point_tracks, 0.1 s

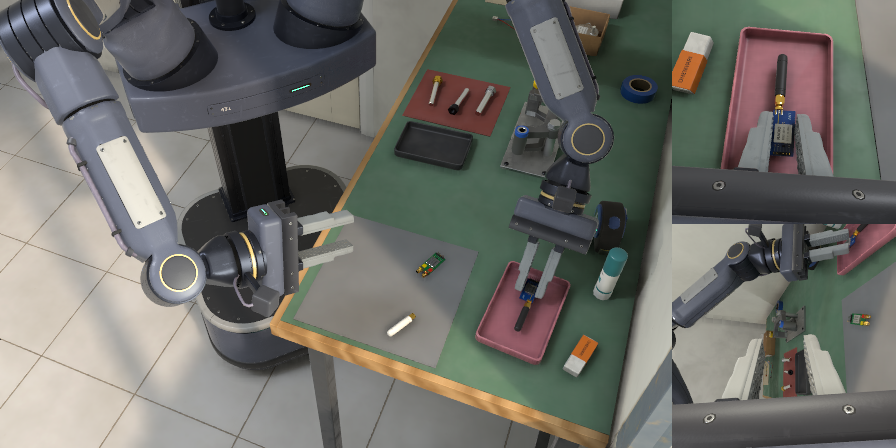R 8 12 891, 88 -22 41, -1 87 49, 33. L 285 90 1002, -26 93 24, -88 -34 35, 19. Camera 863, -5 -65 -76
0: (254.9, 254.1, 0.842)
1: (341.5, 213.8, 0.878)
2: (341.0, 249.5, 0.904)
10: (558.4, 207.1, 0.973)
11: (517.4, 279.7, 1.008)
12: (543.4, 289.4, 0.995)

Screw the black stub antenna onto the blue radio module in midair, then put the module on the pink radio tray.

0: (254.9, 254.1, 0.842)
1: (341.5, 213.8, 0.878)
2: (341.0, 249.6, 0.904)
10: (557.6, 209.5, 0.977)
11: (522.9, 284.1, 1.009)
12: (536.2, 289.1, 1.002)
